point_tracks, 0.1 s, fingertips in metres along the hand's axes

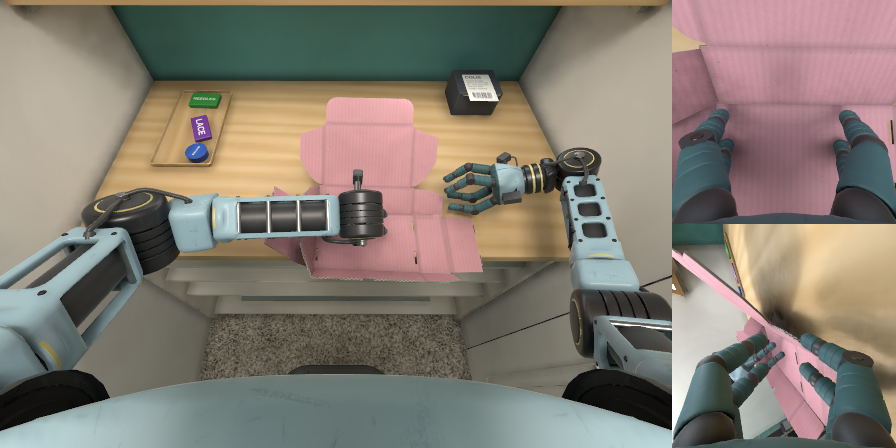R 260 -70 653, -90 14 42, 41 62 67, 34, tips 19 -25 131, 19 25 131, -19 25 131, -19 -25 131. L 41 -5 655, 2 4 100, 100 3 -2, 112, tips 19 66 131, 19 -65 131, -19 -67 131, -19 66 131. Base. Head 0 60. Camera 586, 0 -50 -86
0: (513.9, 180.8, 0.603)
1: (449.9, 182.8, 0.635)
2: (453.4, 199.6, 0.671)
3 thumb: (0.019, -0.025, 0.131)
4 index: (0.019, 0.025, 0.131)
5 middle: (-0.019, 0.025, 0.131)
6 ring: (-0.019, -0.025, 0.131)
10: (356.3, 218.0, 0.535)
11: (382.9, 221.8, 0.654)
12: (323.8, 220.1, 0.656)
13 thumb: (0.019, 0.066, 0.131)
14 index: (0.019, -0.065, 0.131)
15 middle: (-0.019, -0.067, 0.131)
16 ring: (-0.019, 0.066, 0.131)
base: (0.000, 0.000, 0.000)
head: (-0.001, 1.040)

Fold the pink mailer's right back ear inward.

0: (512.9, 180.7, 0.604)
1: (449.1, 182.6, 0.637)
2: (452.7, 199.5, 0.673)
5 middle: (-0.019, 0.026, 0.131)
6 ring: (-0.019, -0.026, 0.131)
10: (356.3, 220.2, 0.540)
11: (382.5, 223.7, 0.659)
12: (323.9, 221.9, 0.661)
13 thumb: (0.019, 0.065, 0.132)
14 index: (0.019, -0.066, 0.132)
15 middle: (-0.019, -0.063, 0.133)
16 ring: (-0.019, 0.067, 0.131)
